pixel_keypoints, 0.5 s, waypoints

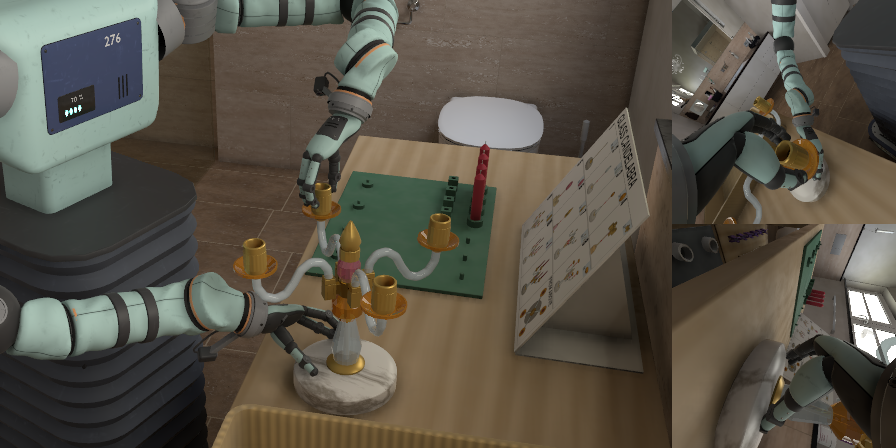R -19 189 1286, 73 68 1, 45 -49 75, 79, tips 3 -6 103, 13 87 105, 3 84 106. L -21 -46 1279, -1 89 46, 52 -38 76, 44, tips 13 -11 104, 20 -67 106, 6 -68 105. Base. Camera 818, 2 -88 -48

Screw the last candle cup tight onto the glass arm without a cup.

R428614501473724506499673497t510503502i505496502m500500500 L486337499474440501496467497t500500500i500500500m500499500 B500500500
